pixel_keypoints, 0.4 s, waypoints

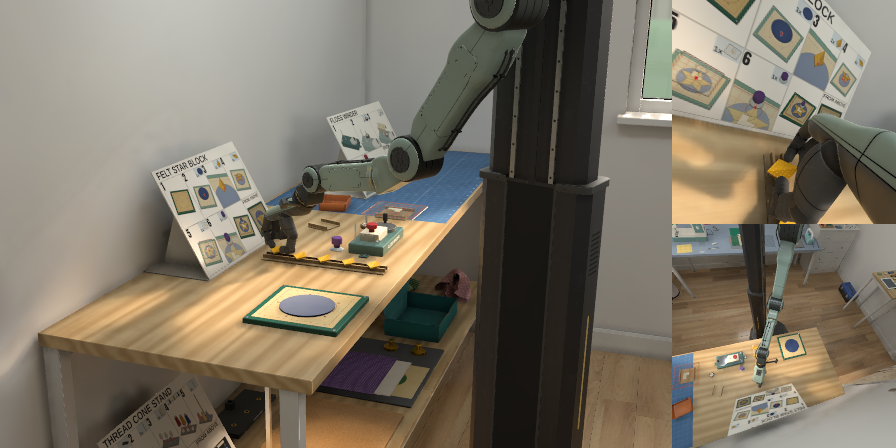R -154 72 2279, -9 95 30, -63 -28 72, 14, tips 22 32 129, 23 78 131, 8 53 80, -14 49 71. Base. Camera 746, 0 -96 -29

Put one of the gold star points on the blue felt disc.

R455472445449536458441530451t500501499i500497499m500499501r500500500 B500500500
